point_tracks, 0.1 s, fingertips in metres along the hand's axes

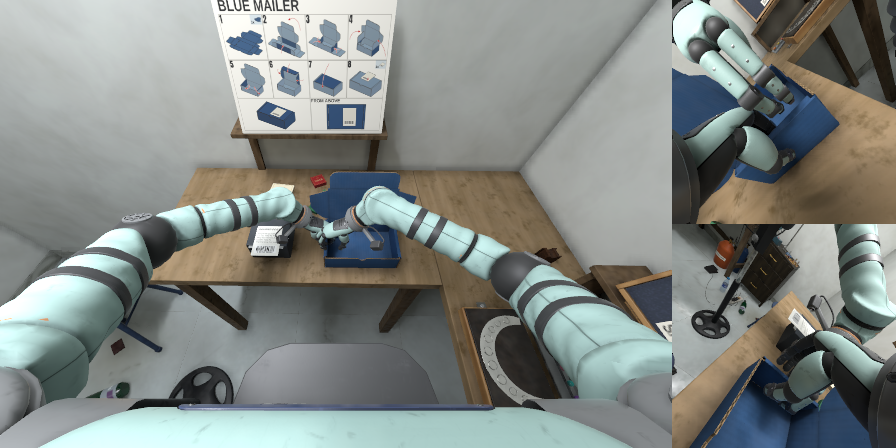R -9 63 664, -7 59 80, -100 -9 -2, 30, tips 13 18 105, 17 61 105, 3 60 105. L -33 58 737, 7 59 80, -100 5 6, 3, tips 11 -34 102, 14 -50 104, 4 -51 104. Base. Head 0 52. Camera 661, 0 -59 -81
0: (334.6, 219.5, 0.568)
1: (340.7, 246.2, 0.665)
2: (322.8, 244.6, 0.664)
3 thumb: (0.013, 0.018, 0.105)
4 index: (0.017, 0.061, 0.105)
5 middle: (0.003, 0.060, 0.105)
10: (319.5, 218.2, 0.640)
11: (320.7, 241.8, 0.737)
12: (328.1, 241.5, 0.736)
13 thumb: (0.011, -0.034, 0.102)
14 index: (0.014, -0.050, 0.104)
15 middle: (0.004, -0.051, 0.104)
base: (0.000, 0.000, 0.000)
head: (0.001, 0.906)

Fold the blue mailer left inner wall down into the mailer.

0: (335.0, 219.5, 0.568)
1: (341.0, 246.1, 0.665)
2: (323.1, 244.5, 0.664)
4 index: (0.018, 0.060, 0.106)
10: (319.7, 218.8, 0.642)
11: (321.2, 242.3, 0.739)
12: (327.7, 242.0, 0.738)
13 thumb: (0.017, -0.062, 0.085)
14 index: (0.016, -0.031, 0.095)
15 middle: (0.004, -0.040, 0.099)
